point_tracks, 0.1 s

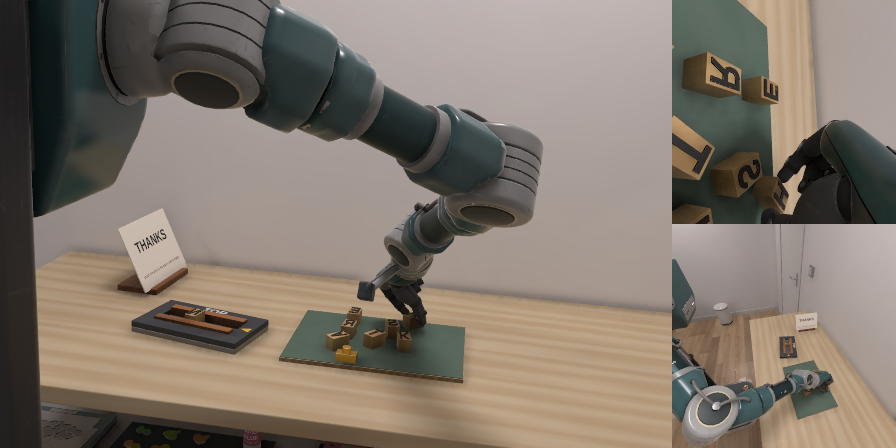R 130 154 1351, 42 75 51, -55 -24 80, 15, tips 15 26 124, 15 68 126, 6 44 74, -10 41 66, -21 39 59. Base. Camera 1363, 5 -97 -25
0: (384.1, 262.0, 1.289)
1: (417.7, 316.6, 1.337)
2: (404.8, 309.7, 1.365)
3: (0.015, 0.026, 0.124)
4: (0.015, 0.068, 0.126)
5: (0.006, 0.044, 0.074)
6: (-0.010, 0.041, 0.066)
7: (-0.021, 0.039, 0.059)
base: (0.000, 0.000, 0.000)

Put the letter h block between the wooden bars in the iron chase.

0: (385.0, 261.7, 1.289)
1: (418.6, 316.3, 1.337)
2: (405.7, 309.4, 1.365)
5: (0.006, 0.044, 0.075)
7: (-0.021, 0.039, 0.060)
